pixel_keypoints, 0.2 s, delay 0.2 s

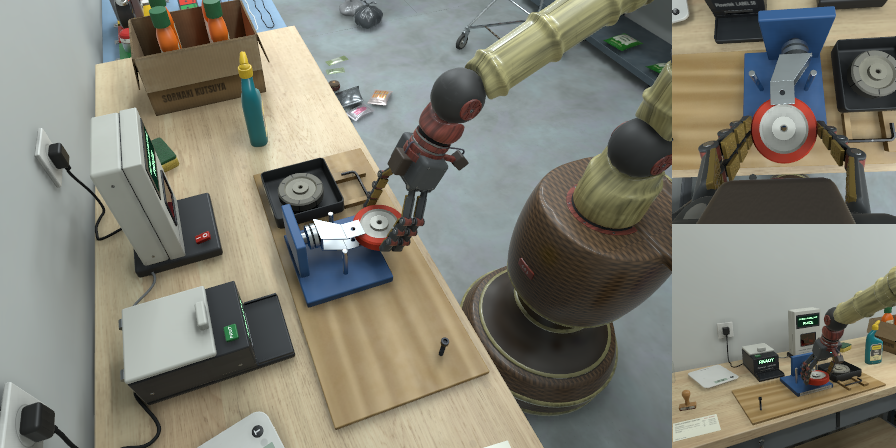R 85 -1 871, -36 70 61, -32 -71 62, 98. Camera 754, -3 -64 -77

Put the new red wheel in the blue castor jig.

R549437490532540494511478488
